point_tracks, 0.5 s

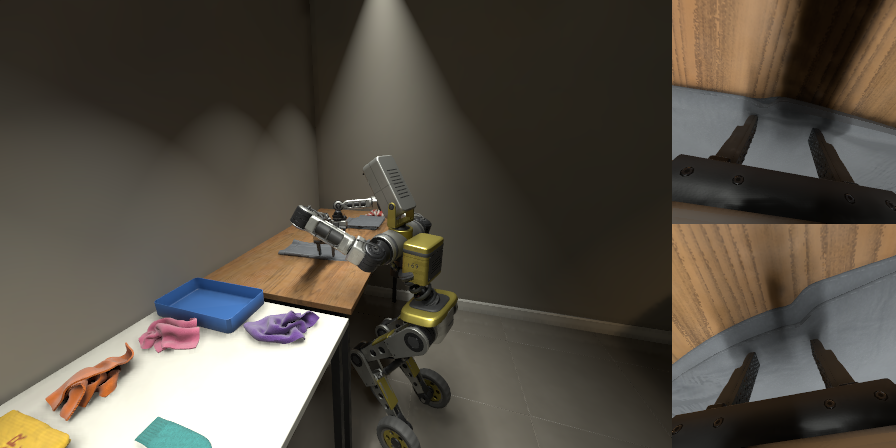R 7 99 1664, -3 100 9, 96 6 -27, 64. L -49 157 1482, 9 88 47, -96 -5 28, 64. Base. Camera 1430, -3 -96 -29
0: (336.8, 219.6, 1.653)
1: (329.3, 239.2, 1.675)
2: (343.0, 240.2, 1.652)
10: (323.3, 233.1, 1.425)
11: (318.3, 252.0, 1.494)
12: (333.4, 253.2, 1.471)
base: (0.000, 0.000, 0.000)

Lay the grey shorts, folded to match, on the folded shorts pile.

0: (336.6, 220.2, 1.653)
1: (329.2, 239.8, 1.676)
2: (342.9, 240.8, 1.653)
10: (323.2, 233.5, 1.425)
11: (318.3, 252.4, 1.494)
12: (333.3, 253.6, 1.471)
